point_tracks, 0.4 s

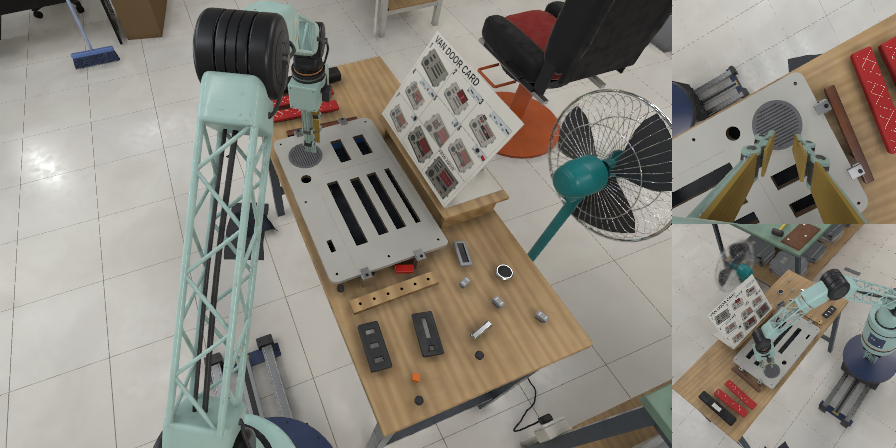R -73 -262 1317, 0 58 81, 27 -78 56, 36. Base. Camera 1036, 0 -57 -82
0: (309.8, 108.9, 1.219)
1: (309.1, 145.6, 1.301)
2: (314.4, 133.6, 1.332)
base: (0.000, 0.000, 0.000)

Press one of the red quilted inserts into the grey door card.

0: (289.5, 92.0, 1.264)
1: (293.3, 128.4, 1.347)
2: (292.0, 116.8, 1.379)
